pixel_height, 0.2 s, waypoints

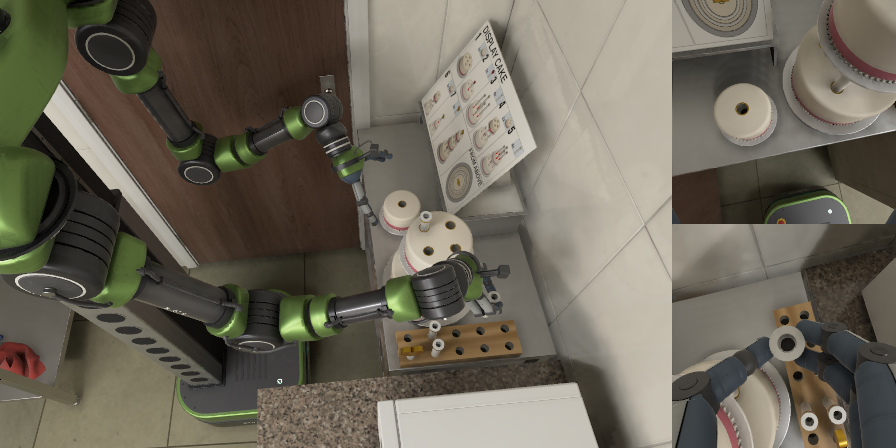R 246 925 362, 57 82 -5, -8 0 -100, 14, tips 0 -15 144, 12 17 147, -12 14 146. L 38 934 644, 63 77 -12, -19 0 -98, 126, tips 0 93 133, 12 -92 135, -12 -92 134. Base. Camera 1164, -7 86 51, 100 8 0

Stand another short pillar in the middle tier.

R485248333500494500487t500513495i500485494m500492497 L381188230501500498500t500500500i500500500m500499499 B500500500
